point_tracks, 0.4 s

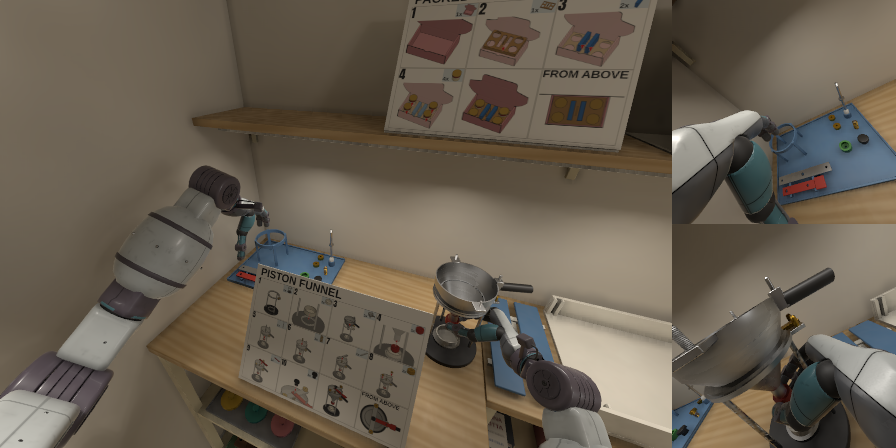R 325 263 718, -70 12 70, 61 -41 68, 28, tips 22 34 153, 30 83 154, 6 81 154. L -254 48 817, -7 85 52, -13 51 -85, 119, tips 22 30 142, 30 -146 143, 5 -146 144. Base. Camera 696, 0 -85 -52
0: (505.5, 326.7, 0.633)
1: (451.8, 325.8, 0.701)
2: (457.2, 314.1, 0.734)
3: (0.022, 0.034, 0.153)
4: (0.030, 0.083, 0.154)
5: (0.006, 0.081, 0.154)
10: (248.9, 204.1, 0.754)
11: (243.3, 252.1, 0.758)
12: (261.2, 226.7, 0.876)
13: (0.022, 0.030, 0.142)
14: (0.030, -0.146, 0.143)
15: (0.005, -0.146, 0.144)
base: (0.000, 0.000, 0.000)

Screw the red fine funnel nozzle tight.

0: (503.9, 309.0, 0.678)
1: (457.1, 323.9, 0.706)
2: (454.2, 314.1, 0.734)
3: (0.022, 0.046, 0.150)
4: (0.030, 0.074, 0.152)
5: (0.006, 0.078, 0.153)
10: (249.4, 204.2, 0.755)
11: (243.8, 252.2, 0.758)
12: (261.6, 226.8, 0.876)
13: (0.021, 0.030, 0.141)
base: (0.000, 0.000, 0.001)
